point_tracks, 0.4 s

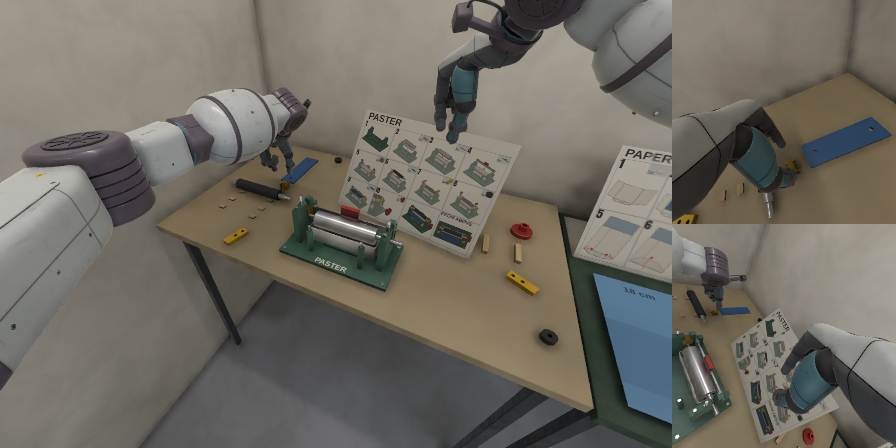R 214 -185 535, 2 74 67, -10 -67 74, 15, tips 21 33 153, 23 83 155, 9 54 93. L -183 -188 934, 18 63 75, 91 19 -38, 24, tips 21 -27 153, 22 -89 155, 8 -54 93. Base. Head 8 41. Camera 1355, 0 -75 -66
0: (464.9, 54.5, 0.454)
1: (450.4, 130.2, 0.522)
2: (443.1, 122.5, 0.548)
3: (0.021, 0.033, 0.153)
4: (0.023, 0.083, 0.155)
5: (0.009, 0.054, 0.093)
10: (267.2, 135.8, 0.843)
11: (285.8, 167.7, 0.926)
12: (274.7, 166.2, 0.942)
13: (0.021, -0.027, 0.153)
14: (0.022, -0.089, 0.155)
15: (0.008, -0.054, 0.093)
base: (0.000, 0.000, 0.000)
head: (0.140, 0.716)

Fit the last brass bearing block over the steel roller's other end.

0: (520.8, 36.9, 0.427)
1: (494.7, 119.6, 0.492)
2: (489.0, 112.5, 0.519)
4: (0.023, 0.082, 0.154)
5: (0.009, 0.055, 0.093)
10: (267.2, 135.6, 0.843)
11: (285.7, 167.5, 0.926)
12: (274.7, 165.9, 0.942)
13: (0.022, -0.027, 0.153)
14: (0.022, -0.088, 0.155)
